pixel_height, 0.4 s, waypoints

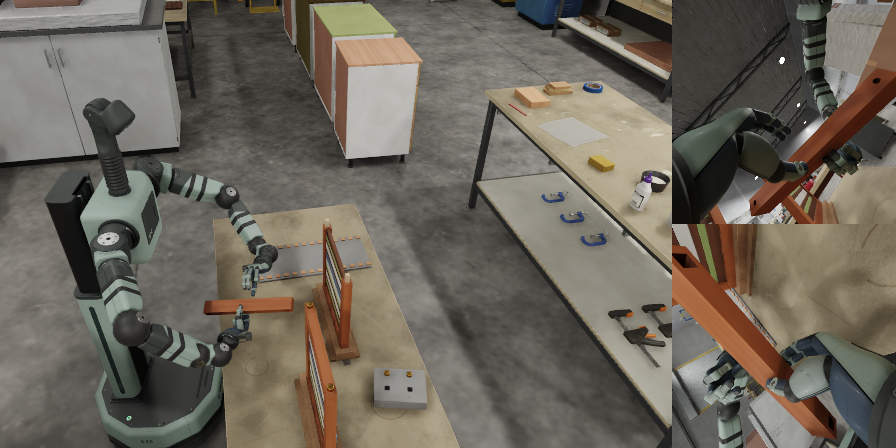R -284 1276 1204, 2 -39 92, 23 90 37, 20, tips 11 24 104, 18 56 105, 4 56 105, -8 37 46. L -265 1245 1266, -3 40 -92, 23 90 38, 43, tips 13 -12 104, 20 -67 106, 5 -67 105, -8 -34 56. Base. Camera 1422, 1 61 79, 100 -2 0

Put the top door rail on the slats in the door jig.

R242309147500500500485t504533484i499481493m500483492r500500500 L248301160499498500501t500500500i500500500m500499500r499500500 B500500500
